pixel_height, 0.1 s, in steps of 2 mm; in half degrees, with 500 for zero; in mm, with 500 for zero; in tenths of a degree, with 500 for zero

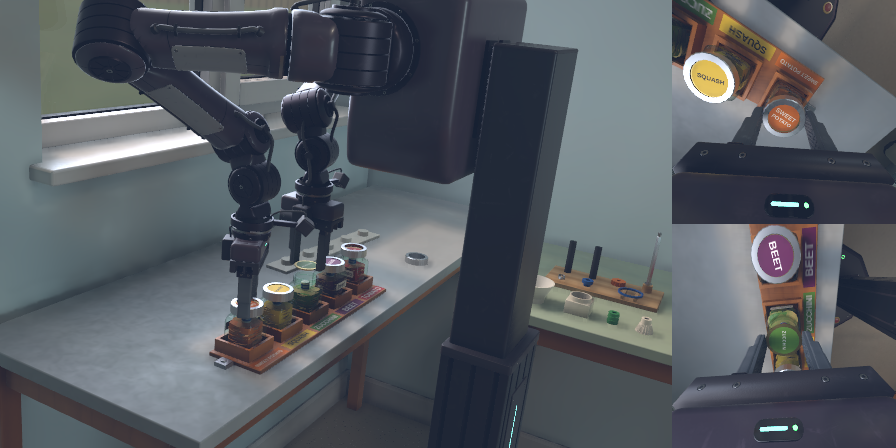R -8 482 1327, 0 100 0, 87 0 -49, 47. L -101 507 1163, 0 100 0, -6 0 -100, 55. Base. Camera 1421, 3 29 96, 100 -9 0

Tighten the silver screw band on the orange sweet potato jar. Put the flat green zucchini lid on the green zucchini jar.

R306261468500500500496 L246302456500500500486 B500500500
